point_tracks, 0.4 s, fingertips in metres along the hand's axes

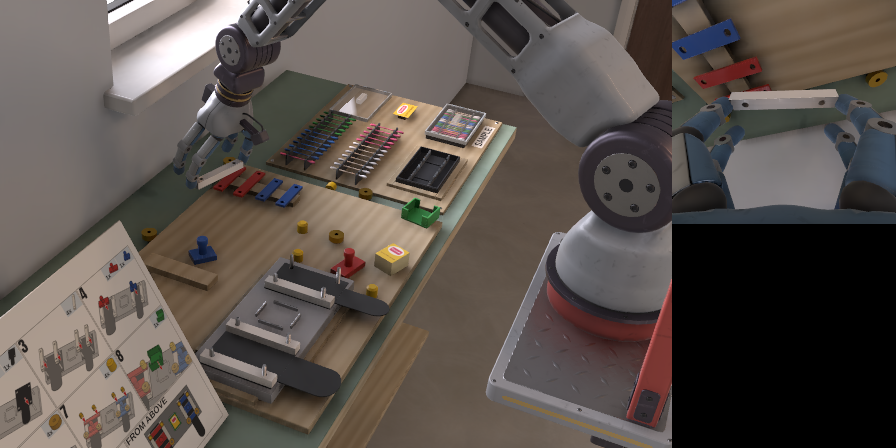R -215 -107 1582, -32 67 67, -62 38 -68, 107, tips 18 -61 146, 18 61 146, -18 56 147, -18 -56 147. Camera 899, 6 -83 -56
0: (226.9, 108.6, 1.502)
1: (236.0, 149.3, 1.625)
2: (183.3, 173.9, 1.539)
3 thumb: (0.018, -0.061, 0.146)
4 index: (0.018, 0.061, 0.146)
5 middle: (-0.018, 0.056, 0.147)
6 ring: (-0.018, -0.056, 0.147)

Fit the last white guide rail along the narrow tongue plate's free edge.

0: (254.7, 124.8, 1.419)
1: (279.6, 174.4, 1.525)
2: (215.7, 184.8, 1.486)
3 thumb: (0.018, -0.049, 0.148)
4 index: (0.018, 0.043, 0.147)
5 middle: (-0.018, 0.044, 0.148)
6 ring: (-0.018, -0.044, 0.148)
